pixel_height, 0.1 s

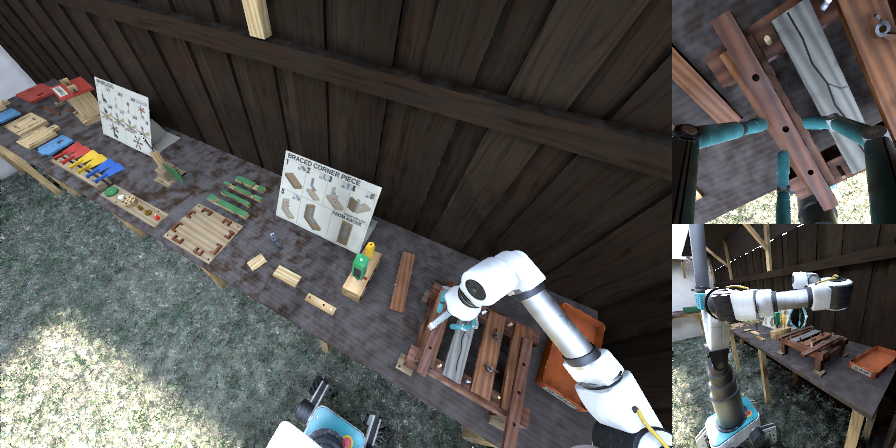R 309 818 222, -1 100 0, 1 0 -100, 44, tips 0 -28 198, 27 16 200, -23 12 198. Base. Camera 988, 0 82 57, 100 1 0

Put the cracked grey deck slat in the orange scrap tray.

R457319186500500500532t500481501i514508499m482511501 B500500500
